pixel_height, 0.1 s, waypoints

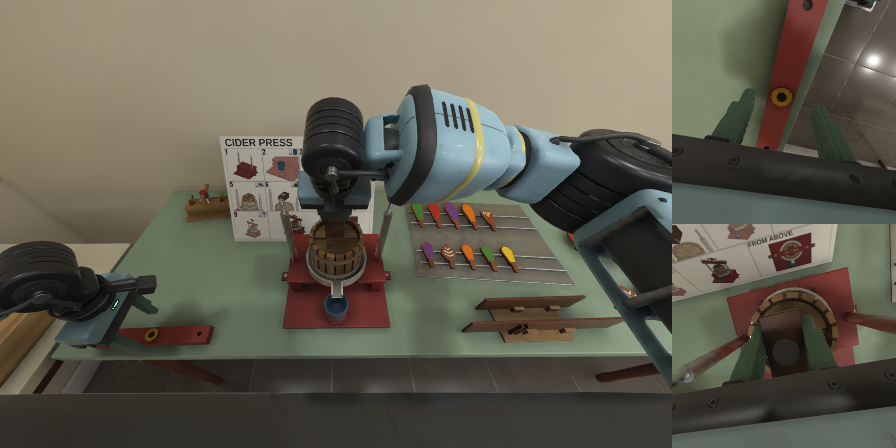R -2 322 318, 0 93 37, 100 0 -1, 35. L -391 474 149, 1 100 0, 7 0 -100, 58. Base. Head 0 48. Camera 551, 0 74 67, 100 0 0

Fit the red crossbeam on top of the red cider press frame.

R334213229500499500490 L144330054500502500500 B500499500 E498501
